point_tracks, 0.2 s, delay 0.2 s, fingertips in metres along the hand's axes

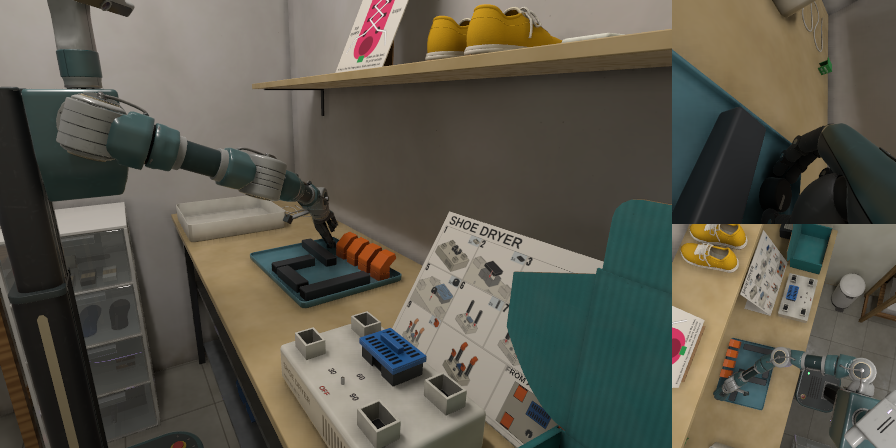R -21 62 1395, 41 84 35, -21 -29 93, 33, tips 15 23 124, 23 71 125, 6 72 125, -10 40 66, -21 39 60. Base. Camera 497, -1 -96 -30
0: (313.9, 211.4, 1.352)
1: (330.4, 243.5, 1.370)
2: (327.4, 238.4, 1.420)
3 thumb: (0.015, 0.023, 0.124)
4 index: (0.023, 0.071, 0.125)
5 middle: (0.006, 0.072, 0.125)
6 ring: (-0.010, 0.040, 0.066)
7 little: (-0.021, 0.039, 0.060)
base: (0.000, 0.000, 0.000)

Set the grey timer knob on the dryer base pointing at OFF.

0: (314.0, 211.6, 1.352)
1: (329.7, 242.4, 1.382)
2: (328.2, 239.9, 1.407)
3 thumb: (0.021, 0.071, 0.101)
4 index: (0.021, 0.045, 0.117)
5 middle: (0.005, 0.047, 0.114)
6 ring: (-0.010, 0.040, 0.062)
7 little: (-0.020, 0.039, 0.056)
